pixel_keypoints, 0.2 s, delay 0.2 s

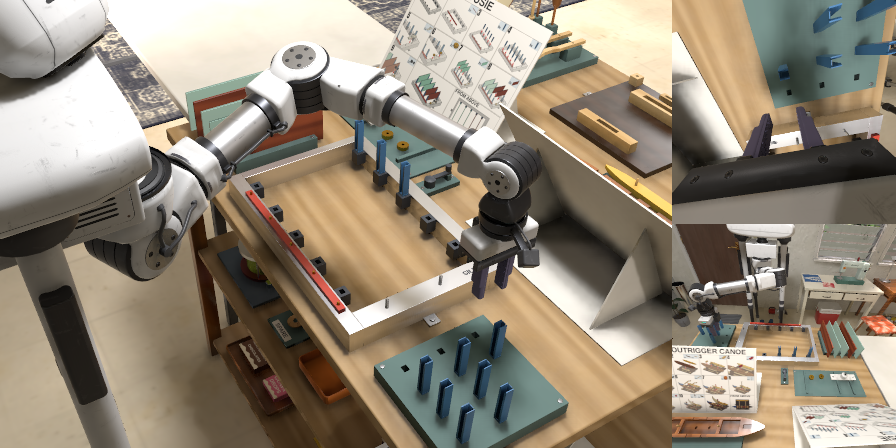R 242 95 1198, 0 76 65, -87 32 -37, 34. Base. Camera 992, 0 -76 -65

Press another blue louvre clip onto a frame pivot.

R673568493675641493648660493 B500500500
